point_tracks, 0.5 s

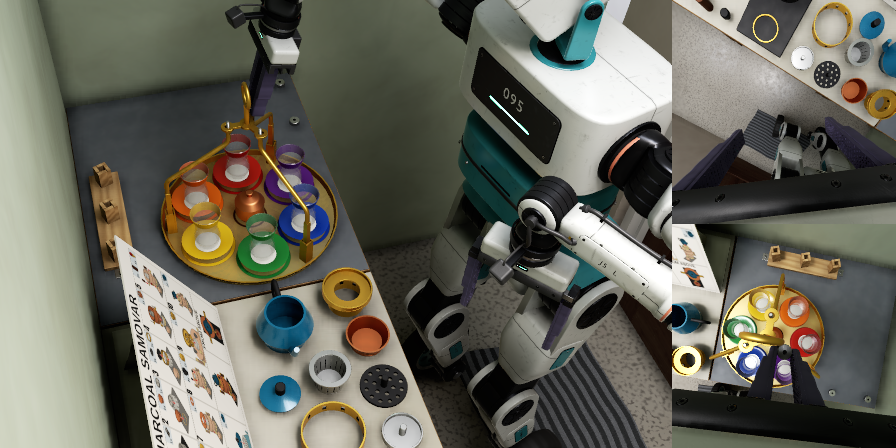R -146 -219 1590, -27 68 68, -33 -73 59, 21. L 262 143 1331, -5 65 76, -83 -45 32, 128. Base. Camera 1352, 5 -64 -76
0: (269.4, 49.3, 1.508)
1: (257.9, 110.2, 1.578)
2: (251.6, 95.4, 1.602)
10: (523.5, 268.9, 1.239)
11: (463.8, 293.5, 1.355)
12: (550.8, 340.4, 1.307)
base: (0.000, 0.000, 0.000)

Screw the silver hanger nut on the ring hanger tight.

0: (269.9, 53.4, 1.501)
1: (254.4, 114.4, 1.570)
2: (255.7, 93.4, 1.607)
10: (523.3, 268.9, 1.239)
11: (463.7, 293.5, 1.355)
12: (550.7, 340.4, 1.307)
